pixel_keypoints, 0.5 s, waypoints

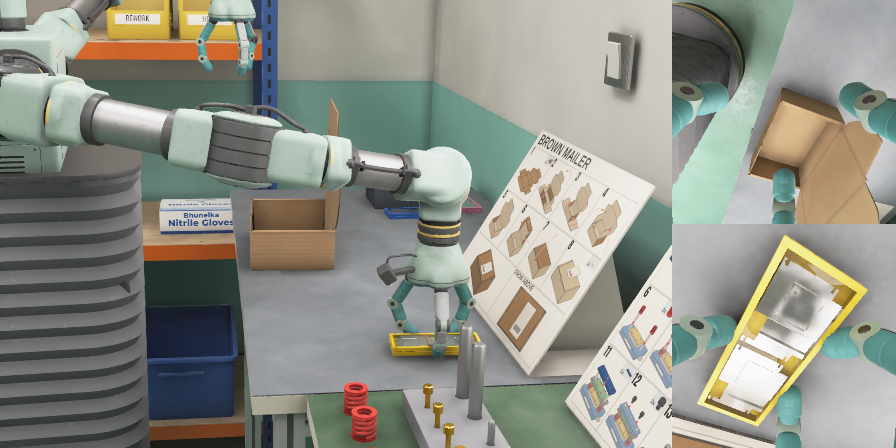R 141 167 1360, -2 96 27, -6 -27 96, 54, tips 0 -41 142, 26 19 138, -25 19 138. L -211 -324 1919, -2 96 27, 55 -22 81, 81, tips 0 49 147, 42 -24 147, -42 -24 147. Base. Camera 1288, 2 -96 -27

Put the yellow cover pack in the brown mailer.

R601519493601650499594627489t500513496i497493498m503493498 L396173500413259501379265499t500500500i500500500m500500500 B500500500
